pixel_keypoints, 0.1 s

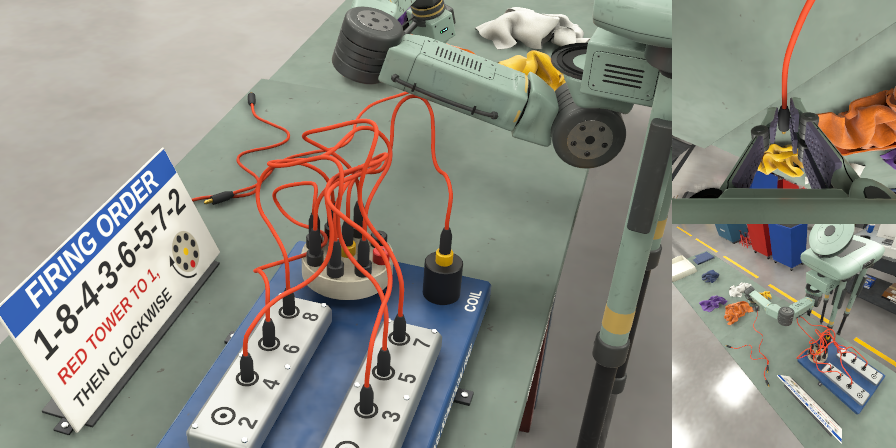R 214 -308 1898, 24 70 67, -53 -49 70, 15. Base. Camera 911, 0 -82 -57

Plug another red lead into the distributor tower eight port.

R595200500608276503602271497 B500500500
